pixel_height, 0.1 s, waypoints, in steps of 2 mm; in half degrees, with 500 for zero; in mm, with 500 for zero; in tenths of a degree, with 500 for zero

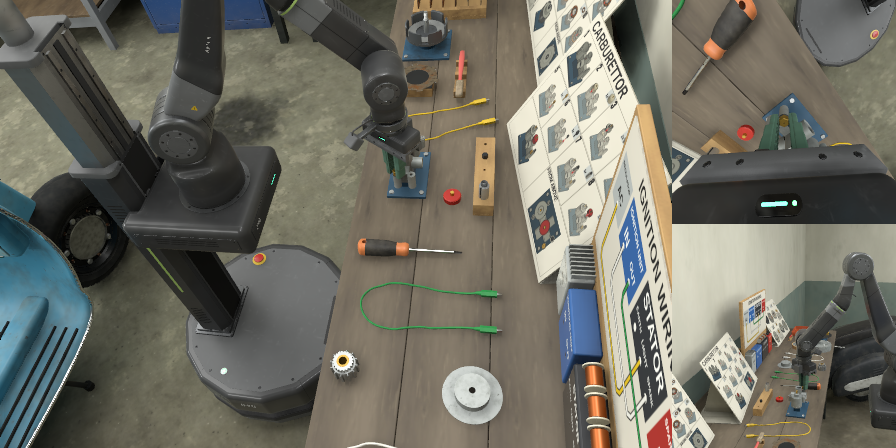R -26 826 764, 0 100 0, -70 0 72, 14. Base. Camera 1732, -14 78 61, 98 18 0

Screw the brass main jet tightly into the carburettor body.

R395169452500523500505 B500500500
